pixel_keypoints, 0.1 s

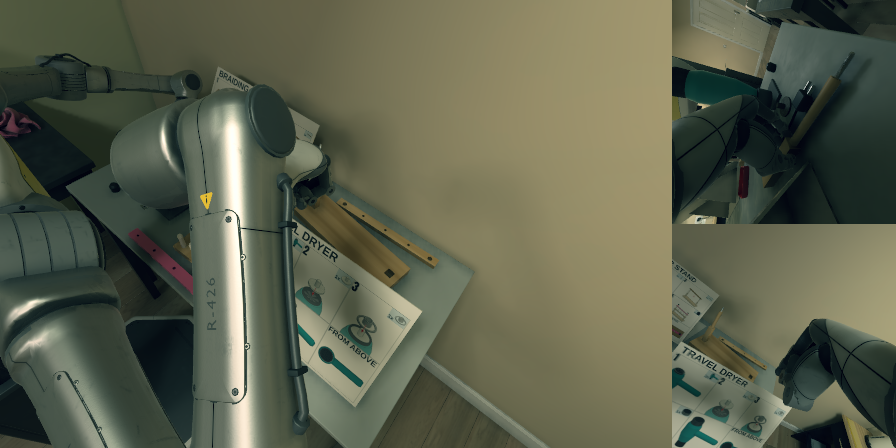R -50 -30 501, 12 52 85, 65 -68 33, 0, tips 23 48 87, 19 51 134, 6 47 80, -10 43 71. L -501 -236 1187, 32 81 50, 61 -58 55, 23, tips 16 -32 134, 25 -74 136, 6 -68 136, -11 -43 72. Base. Camera 861, 11 -61 -78

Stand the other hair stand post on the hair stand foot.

R446380502t500500500i500500500m500500500r500500500 L336348503359394500351400505t500501500i501508499m500501499r500500500 B500500500
